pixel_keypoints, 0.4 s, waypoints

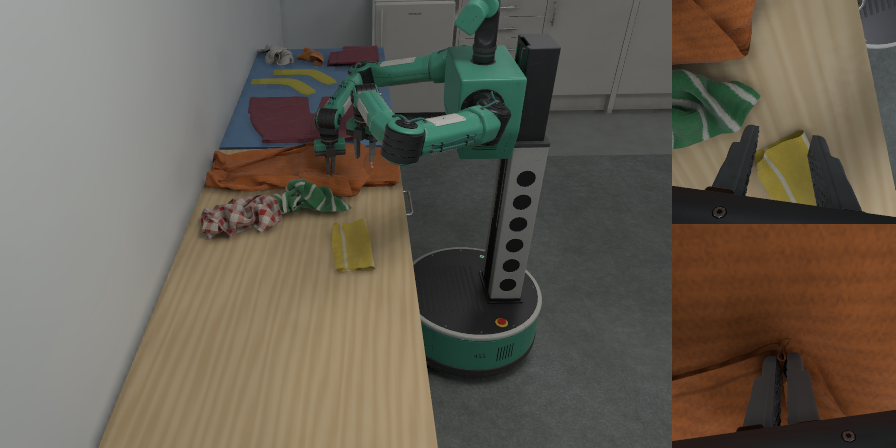R -20 -199 2196, 3 83 56, 99 -8 6, 6. L 93 -222 1934, 2 82 57, 86 28 -44, 41. Base. Camera 1896, -3 -82 -57

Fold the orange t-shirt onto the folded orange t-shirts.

R493376500492420500496419500 L528347500 B500500500
